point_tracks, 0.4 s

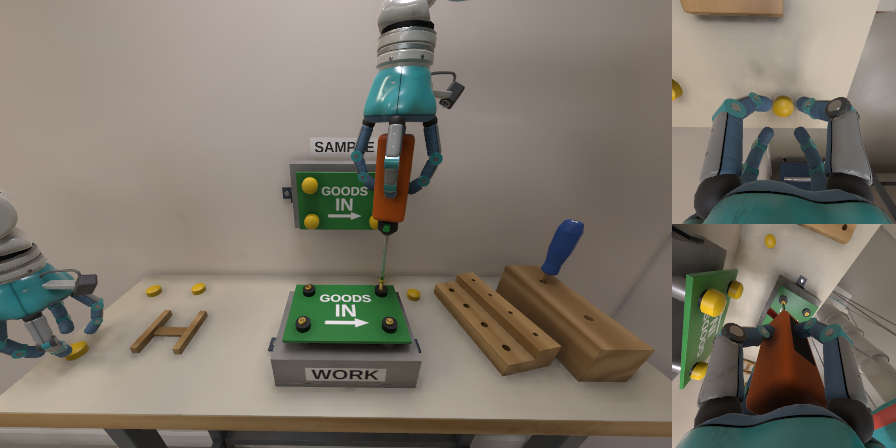R 75 -53 297, 1 91 41, -30 39 -87, 34, tips 0 -22 122, 24 0 122, 0 26 122, -24 0 122. L -425 178 351, 0 90 43, 70 30 -64, 40, tips 0 27 123, 27 0 123, 0 -27 123, -27 0 123. Base. Head 0 25. Camera 347, 0 -91 -42
0: (401.7, 76.3, 0.248)
1: (392.9, 178.5, 0.321)
2: (389.7, 188.3, 0.274)
3: (0.000, -0.022, 0.122)
4: (0.024, 0.000, 0.122)
5: (0.000, 0.026, 0.122)
6: (-0.024, 0.000, 0.122)
10: (16.0, 275.3, 0.299)
11: (61.7, 349.6, 0.331)
12: (64.8, 325.2, 0.370)
13: (0.000, 0.027, 0.123)
14: (0.027, 0.000, 0.123)
15: (0.000, -0.027, 0.123)
16: (-0.027, 0.000, 0.123)
base: (0.000, 0.000, 0.000)
head: (0.000, 0.436)

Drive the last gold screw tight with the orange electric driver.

0: (401.5, 84.4, 0.251)
1: (392.5, 185.1, 0.317)
2: (390.2, 192.8, 0.283)
3: (0.000, 0.016, 0.091)
4: (-0.024, 0.000, 0.076)
5: (0.000, -0.023, 0.075)
6: (0.023, 0.000, 0.077)
10: (16.0, 275.4, 0.299)
11: (61.8, 349.6, 0.332)
12: (64.8, 325.3, 0.370)
13: (0.000, 0.027, 0.124)
14: (0.026, 0.000, 0.124)
15: (0.000, -0.026, 0.123)
head: (-0.001, 0.436)
